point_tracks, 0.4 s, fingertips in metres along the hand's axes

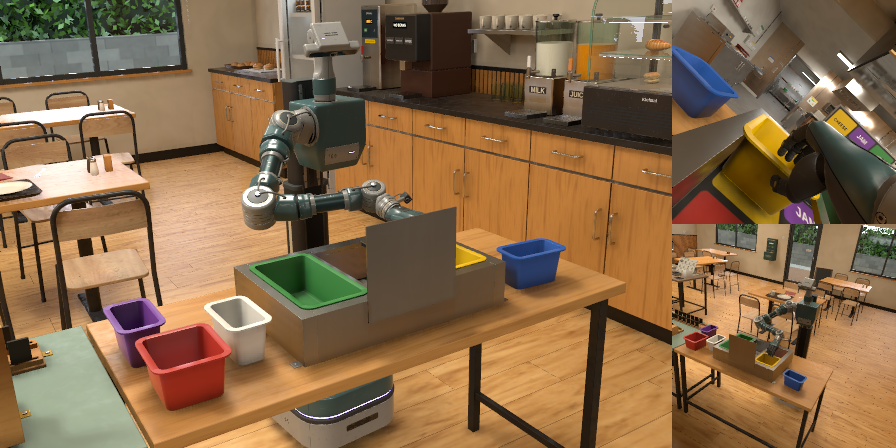R 239 66 1844, 33 93 -17, 56 -33 -76, 28, tips 15 25 125, 21 69 126, 4 68 125, -12 69 122, -27 71 110. Base. Camera 756, -4 -95 -31
0: (409.2, 206.0, 1.864)
1: (418.8, 250.5, 1.863)
2: (430.7, 245.0, 1.826)
3 thumb: (0.015, 0.025, 0.125)
4 index: (0.021, 0.069, 0.126)
5 middle: (0.004, 0.068, 0.125)
6 ring: (-0.012, 0.069, 0.122)
7 little: (-0.027, 0.071, 0.110)
base: (0.000, 0.000, 0.000)

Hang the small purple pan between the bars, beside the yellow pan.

0: (409.2, 186.0, 1.847)
1: (419.0, 230.9, 1.845)
2: (430.9, 225.0, 1.809)
4 index: (0.021, 0.068, 0.126)
